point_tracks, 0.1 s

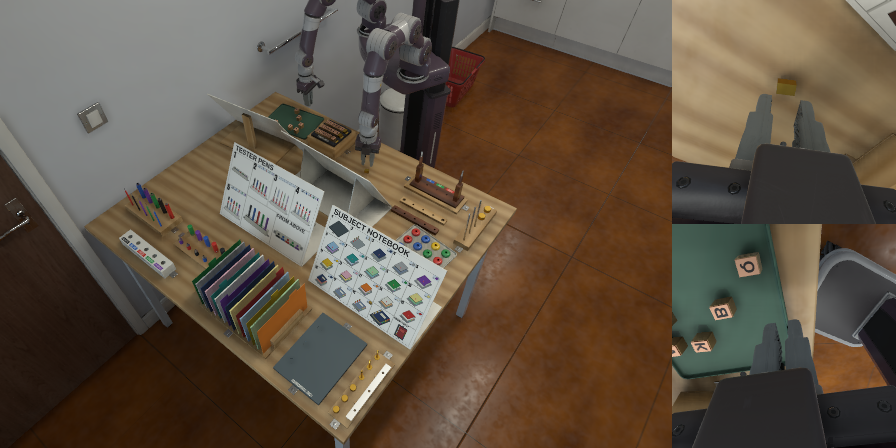R -126 -561 2222, 4 65 76, 51 -67 54, 9. L 130 -255 1975, 3 63 77, -97 -18 18, 23. Base. Camera 1420, -3 -64 -77
0: (305.4, 78.5, 2.130)
1: (305.9, 102.9, 2.214)
2: (309.3, 99.6, 2.230)
10: (367.3, 138.2, 1.882)
11: (361.5, 159.9, 1.979)
12: (371.8, 161.6, 1.971)
base: (0.000, 0.000, 0.000)

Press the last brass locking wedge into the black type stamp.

0: (305.2, 79.0, 2.134)
1: (305.5, 103.3, 2.218)
2: (308.9, 99.9, 2.234)
10: (367.3, 138.5, 1.882)
11: (361.5, 160.1, 1.979)
12: (371.8, 161.8, 1.971)
